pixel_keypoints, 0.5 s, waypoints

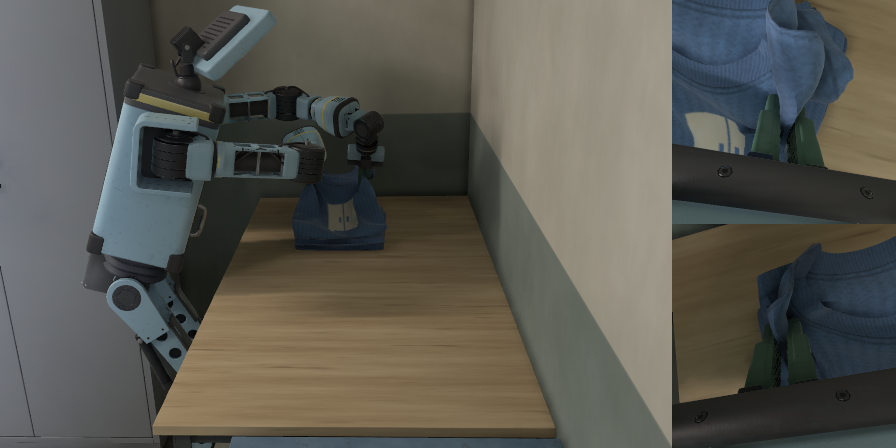R -83 -148 2354, 12 45 88, 99 -4 -12, 8. L 86 -139 2324, -6 75 66, 100 7 1, 8. Base. Camera 831, -3 -94 -34

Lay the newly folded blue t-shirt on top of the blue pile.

R469421516472449515478449516 L530402522529452516524451516 B500500500
